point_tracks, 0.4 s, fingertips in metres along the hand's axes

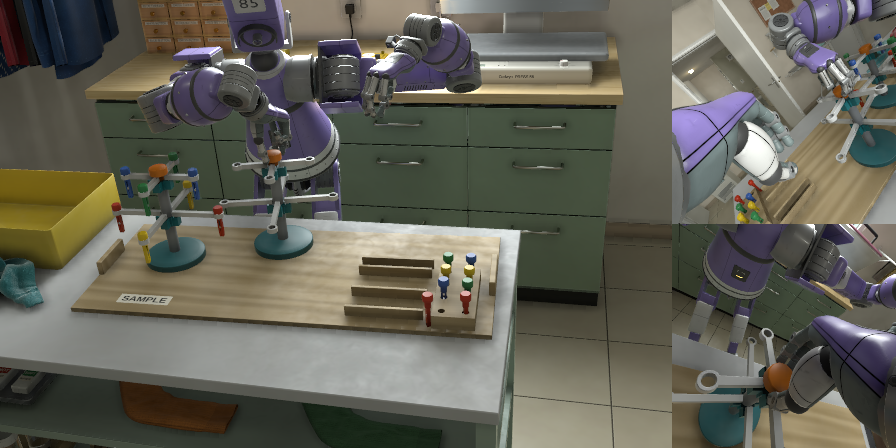R -142 -157 1743, 10 87 49, 47 -47 75, 38, tips 15 20 124, 24 73 125, 6 73 125, -10 40 66. L 89 -253 1755, -16 97 19, 62 -5 78, 21, tips 15 -29 124, 23 -64 125, 6 -64 126, -10 -40 66. Base. Camera 934, -9 -87 -48
0: (263.6, 101.3, 1.685)
1: (264.2, 157.6, 1.722)
2: (278.1, 147.1, 1.765)
3 thumb: (0.015, 0.020, 0.124)
4 index: (0.024, 0.073, 0.125)
5 middle: (0.006, 0.073, 0.125)
6 ring: (-0.010, 0.040, 0.066)
10: (384.3, 56.0, 1.732)
11: (380.1, 110.6, 1.771)
12: (369.5, 109.5, 1.739)
13 thumb: (0.015, -0.029, 0.124)
14 index: (0.023, -0.064, 0.125)
15 middle: (0.006, -0.064, 0.126)
16 ring: (-0.010, -0.040, 0.066)
base: (0.000, 0.000, 0.000)

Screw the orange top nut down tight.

0: (264.3, 101.8, 1.687)
1: (264.5, 155.9, 1.733)
2: (277.6, 150.2, 1.755)
3 thumb: (0.019, 0.057, 0.111)
4 index: (0.022, 0.055, 0.121)
5 middle: (0.006, 0.055, 0.119)
6 ring: (-0.010, 0.040, 0.063)
10: (384.3, 56.0, 1.732)
11: (380.0, 110.7, 1.771)
12: (369.4, 109.5, 1.739)
14 index: (0.023, -0.064, 0.126)
